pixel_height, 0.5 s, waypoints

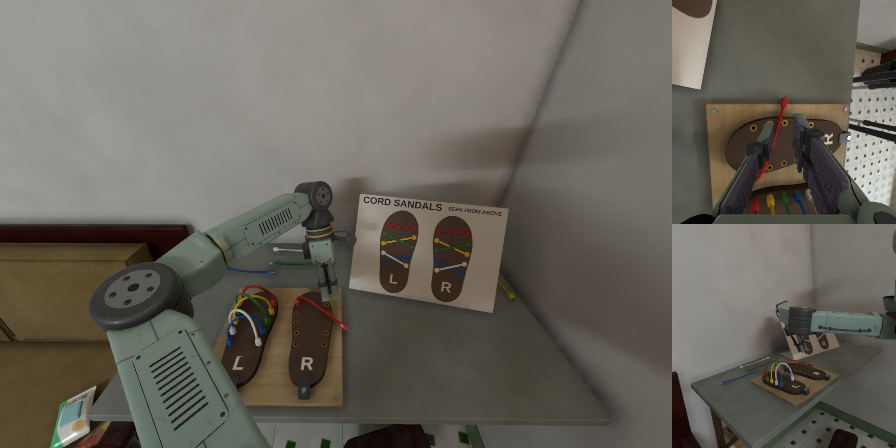R -14 491 447, 16 94 -31, 1 -32 -95, 23. Base. Camera 609, 0 54 84, 100 0 0

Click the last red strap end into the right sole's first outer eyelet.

R334300086502526494500 B500500500
